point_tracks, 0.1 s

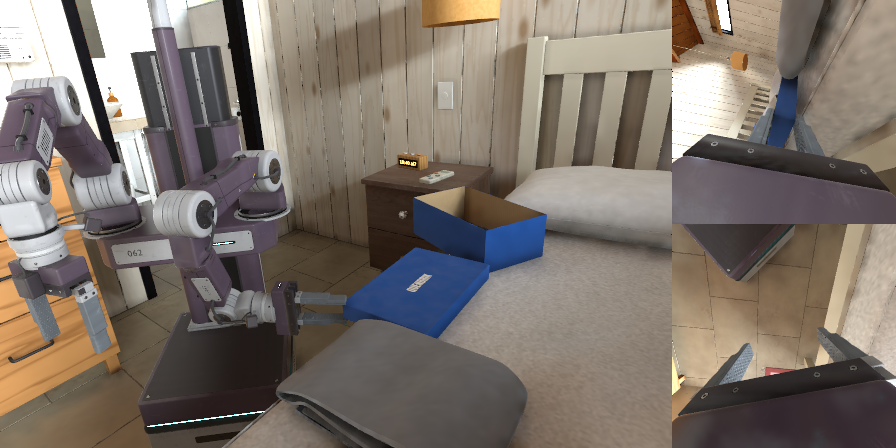R -432 187 678, 8 93 36, 93 6 -36, 110. L 11 182 876, 98 -1 -17, 8 93 37, 35. Camera 1025, -8 -93 -37
0: (49.8, 271.9, 0.634)
1: (47.6, 329.9, 0.701)
2: (102.5, 342.5, 0.654)
10: (286.2, 307.0, 0.896)
11: (341.2, 319.0, 0.886)
12: (339.3, 297.1, 0.865)

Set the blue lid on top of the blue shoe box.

0: (49.7, 271.9, 0.634)
1: (47.5, 329.9, 0.701)
2: (102.4, 342.5, 0.654)
10: (286.0, 305.4, 0.895)
11: (340.9, 314.5, 0.881)
12: (339.5, 298.5, 0.866)
